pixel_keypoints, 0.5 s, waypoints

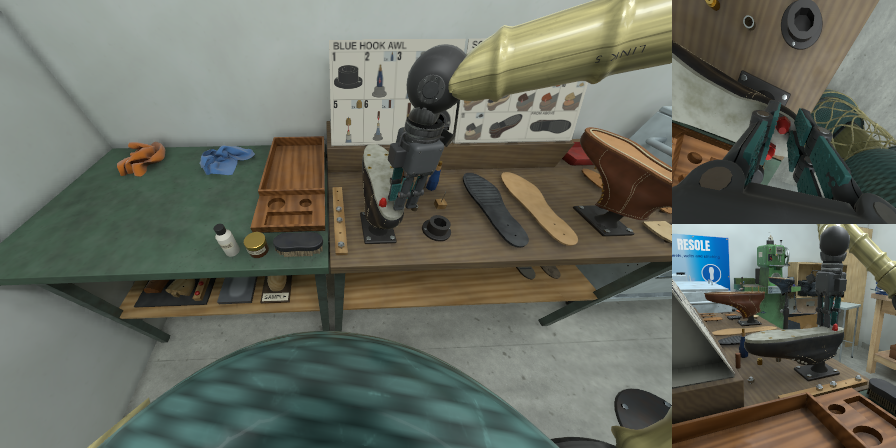R 152 -60 508, 0 66 75, 20 73 -65, 21. Camera 502, 0 -66 -75

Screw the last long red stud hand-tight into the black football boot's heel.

R579382493558447493573464494
